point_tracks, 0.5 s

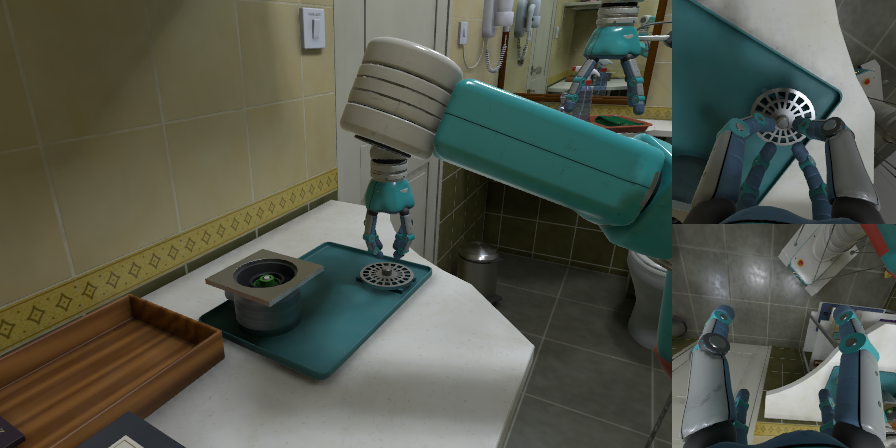R 473 -215 827, 2 93 36, -94 14 -30, 126, tips 0 -73 123, 72 0 123, 0 72 123, -72 0 123. L 90 41 803, 3 93 37, 77 -26 59, 30, tips 0 22 123, 22 0 123, 0 -21 124, -22 0 124. Base. Camera 400, -2 -93 -36
0: (613.9, 29.2, 0.784)
1: (631.8, 99.7, 0.849)
2: (568.3, 104.9, 0.806)
3: (0.000, -0.073, 0.123)
4: (0.072, 0.000, 0.123)
5: (0.000, 0.072, 0.123)
6: (-0.072, 0.000, 0.123)
10: (387.7, 180.0, 0.759)
11: (396.9, 242.8, 0.818)
12: (376.8, 251.2, 0.789)
13: (0.000, 0.022, 0.123)
14: (0.022, 0.000, 0.123)
15: (0.000, -0.021, 0.124)
16: (-0.022, 0.000, 0.124)
base: (0.000, 0.000, 0.000)

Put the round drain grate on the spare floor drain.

0: (614.2, 29.1, 0.784)
1: (632.0, 99.6, 0.849)
2: (568.5, 104.8, 0.805)
10: (387.8, 187.4, 0.763)
11: (397.0, 249.3, 0.822)
12: (376.9, 257.9, 0.792)
13: (0.000, 0.021, 0.123)
15: (0.000, -0.022, 0.124)
16: (-0.021, 0.000, 0.124)
